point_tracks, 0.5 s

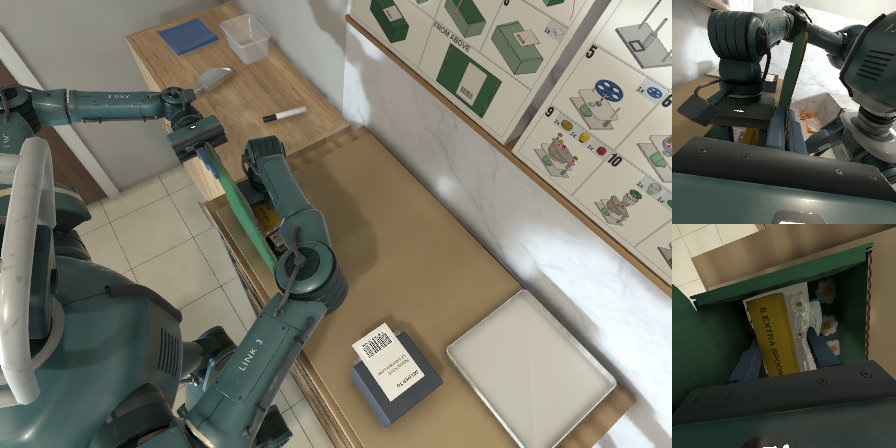R -164 -29 923, -15 49 86, 83 -41 38, 58. L -241 -109 812, 55 75 -36, -83 48 -27, 2. Base. Camera 815, 2 -53 -85
0: (264.3, 180.4, 0.820)
1: (248.9, 217.2, 0.908)
2: (279.3, 203.7, 0.938)
10: (191.9, 130.1, 0.855)
11: (211.8, 171.8, 0.809)
12: (221.8, 166.9, 0.815)
base: (0.000, 0.000, 0.000)

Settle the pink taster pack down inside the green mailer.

0: (265.6, 180.0, 0.810)
1: (248.6, 215.2, 0.900)
2: (278.9, 201.9, 0.929)
10: (191.7, 129.9, 0.855)
11: (212.3, 171.4, 0.809)
12: (221.2, 167.0, 0.814)
